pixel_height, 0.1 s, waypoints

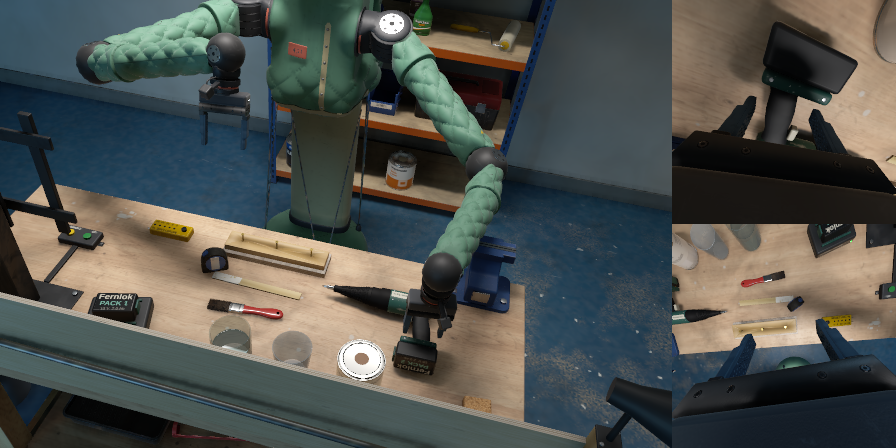R -218 832 1170, -4 94 -34, -99 1 13, 85. L 287 1155 878, -4 100 -1, -100 -4 8, 75. Camera 1217, 4 68 73, 100 -6 0

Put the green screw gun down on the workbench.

R223141385500500500500 L427300143476498502500
